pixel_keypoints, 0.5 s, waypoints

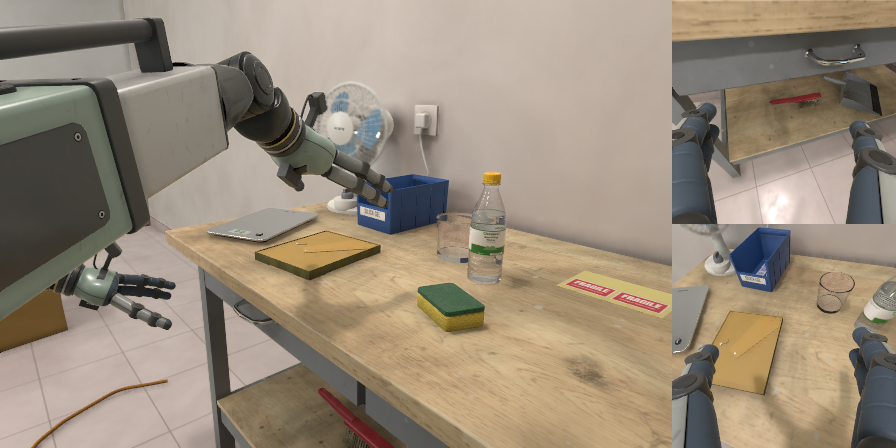R 2 -53 675, 43 36 83, 85 13 -50, 126, tips 0 -75 146, 12 74 146, -12 74 147. L -317 149 832, 85 36 39, 31 25 -92, 126, tips 0 75 146, 12 -73 147, -12 -74 147. Camera 399, -1 -96 -27

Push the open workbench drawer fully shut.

done
